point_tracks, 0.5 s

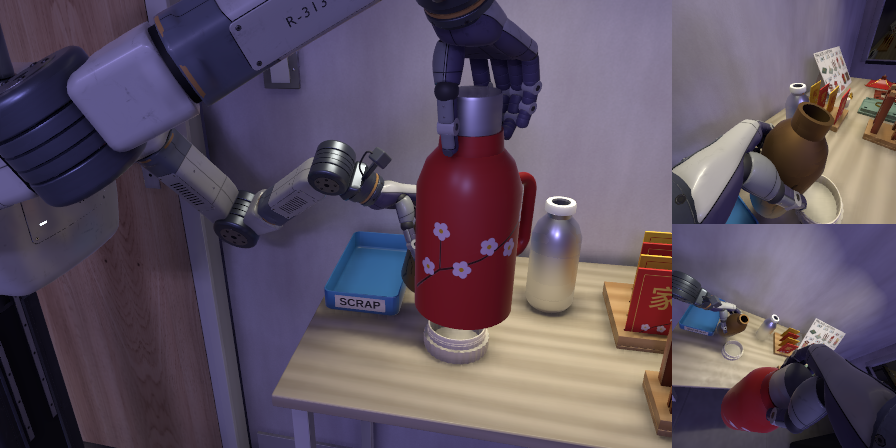R 134 -93 588, 5 90 42, 65 -35 68, 55, tips 15 12 124, 21 82 125, 4 83 125, -13 75 121, -28 78 110. L 172 29 1013, 49 87 3, -73 43 -53, 82, tips 15 2 126, 21 -95 125, 4 -96 125, -13 -93 121, -27 -92 108. Base. Camera 1430, -5 -90 -43
0: (474.0, 5.1, 0.537)
1: (448.2, 140.7, 0.563)
2: (485.0, 122.6, 0.614)
3: (0.015, 0.012, 0.124)
4: (0.021, 0.082, 0.125)
5: (0.004, 0.083, 0.125)
6: (-0.013, 0.075, 0.121)
7: (-0.028, 0.078, 0.110)
10: (400.6, 179.2, 1.010)
11: (414.5, 252.8, 0.987)
12: (452.3, 226.8, 1.040)
13: (0.015, 0.002, 0.126)
14: (0.021, -0.095, 0.125)
15: (0.004, -0.096, 0.125)
16: (-0.013, -0.093, 0.121)
17: (-0.027, -0.092, 0.108)
base: (0.000, 0.000, 0.000)

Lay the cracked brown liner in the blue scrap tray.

0: (473.1, 3.9, 0.537)
1: (451.5, 137.7, 0.567)
2: (480.8, 123.3, 0.608)
3: (0.018, 0.058, 0.110)
4: (0.020, 0.055, 0.119)
5: (0.005, 0.069, 0.122)
6: (-0.012, 0.069, 0.120)
7: (-0.027, 0.078, 0.110)
10: (396.2, 169.2, 1.033)
11: (393.4, 240.3, 1.048)
12: (433.0, 222.8, 1.077)
13: (0.015, -0.024, 0.127)
14: (0.021, -0.079, 0.126)
15: (0.004, -0.087, 0.125)
16: (-0.012, -0.087, 0.121)
